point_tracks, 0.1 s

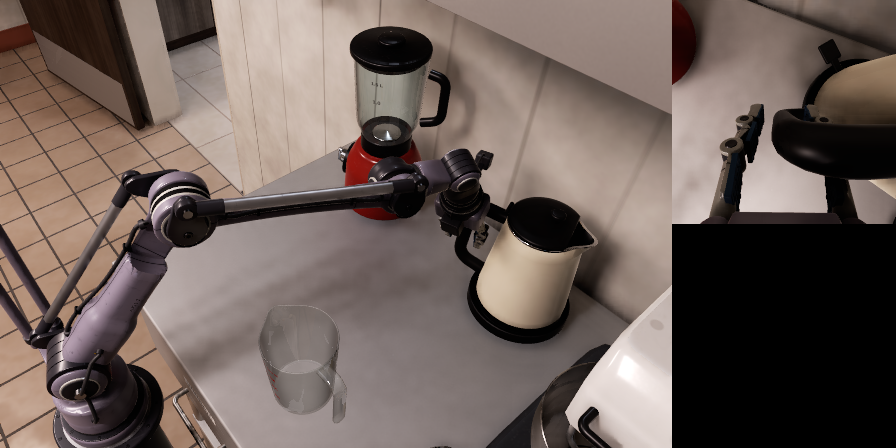R 231 17 1011, 23 39 89, 84 38 -39, 43. Camera 1752, -1 -70 -71
0: (461.1, 204.0, 0.904)
1: (447.2, 225.5, 1.023)
2: (479.7, 239.2, 0.999)

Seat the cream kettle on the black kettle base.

0: (459.1, 206.1, 0.885)
1: (444.7, 227.7, 1.004)
2: (477.7, 241.9, 0.980)
